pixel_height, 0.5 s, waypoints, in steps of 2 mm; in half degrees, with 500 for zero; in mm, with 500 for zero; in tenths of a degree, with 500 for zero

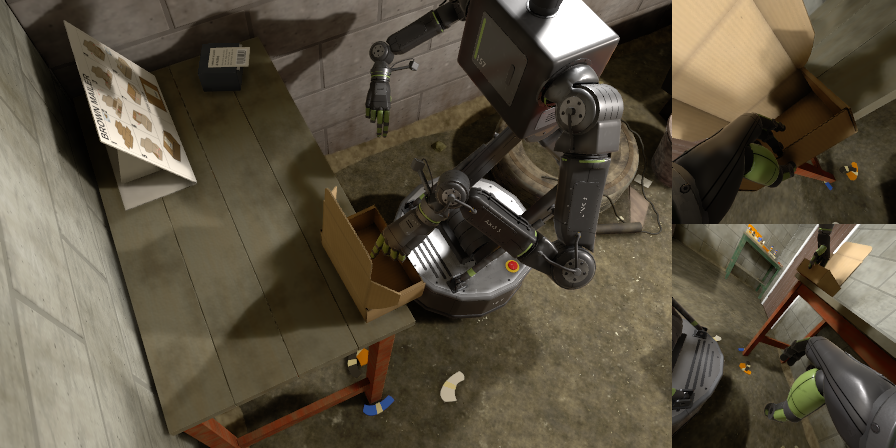R 113 1372 1123, -3 93 -37, -7 -37 -93, 70, tips 15 4 124, 24 89 125, 6 89 126, -10 40 66, -21 39 59. L 111 1145 576, -3 100 -2, 89 3 46, 31, tips 15 -30 124, 24 -103 125, 6 -51 125, -10 -40 66, -22 -39 60. Base. Camera 1995, -2 87 49, 100 2 0

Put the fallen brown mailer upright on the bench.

R381125311500500500499t500500500m500500500r500500500l500500499 L395247425500500500493t500494500i500499500m500500500r499500500l500500501 B500500500
